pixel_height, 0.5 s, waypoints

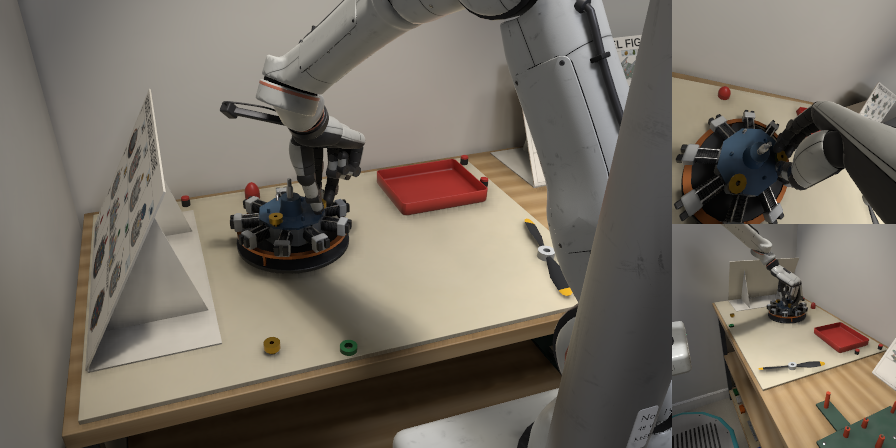R -43 529 962, 0 100 1, 35 0 94, 11, tips 15 51 175, 34 81 177, 9 85 178, -14 61 80, -31 59 72. Base. Camera 628, -1 52 86, 100 2 0

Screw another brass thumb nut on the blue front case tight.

R317199099499545500490t515529489i497489495m499482492r500501500l501500500 B500500500
